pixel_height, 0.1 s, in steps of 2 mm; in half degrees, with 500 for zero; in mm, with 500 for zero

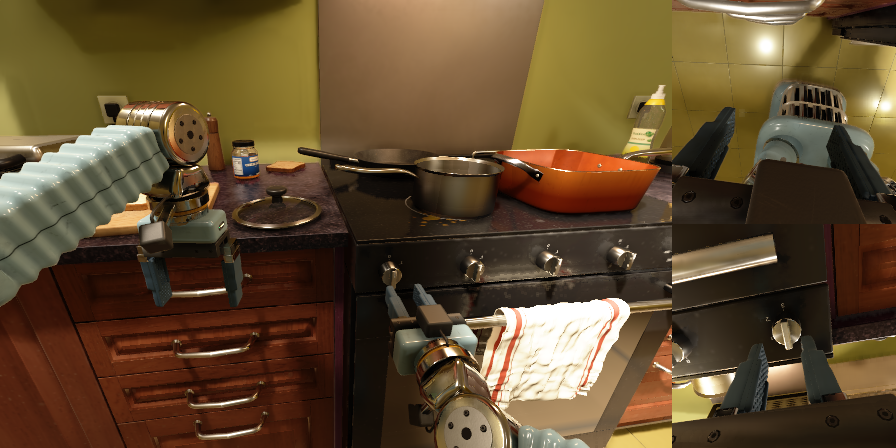R 108 288 392, -13 0 99, -99 0 -13, 34. L -197 263 363, 0 100 0, 100 0 -1, 94. Camera 1141, 0 39 92, 100 0 0

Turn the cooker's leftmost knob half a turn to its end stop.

R404295427 L198293439
